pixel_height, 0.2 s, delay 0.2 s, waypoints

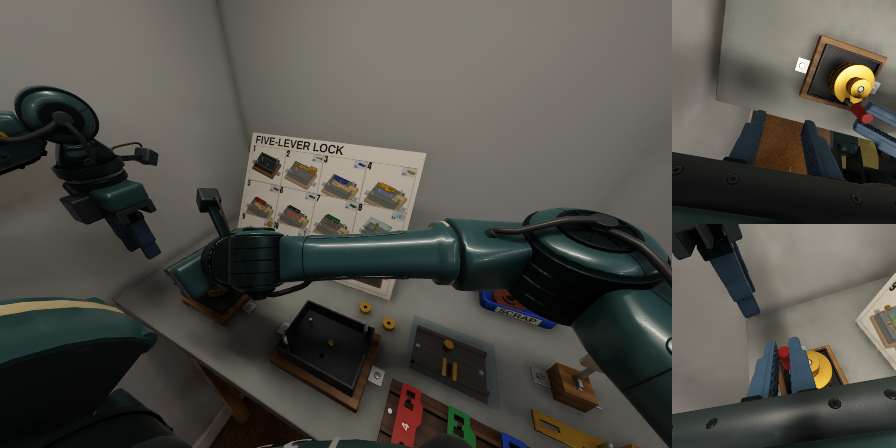R -244 270 284, -76 45 47, 53 0 85, 12. L -338 253 300, 0 100 0, 92 0 -39, 40. Base. Head 24 34. Camera 395, 0 57 83, 100 0 0

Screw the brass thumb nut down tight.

R199268101499501499488 L141246141500499500500 B500500500 E498500
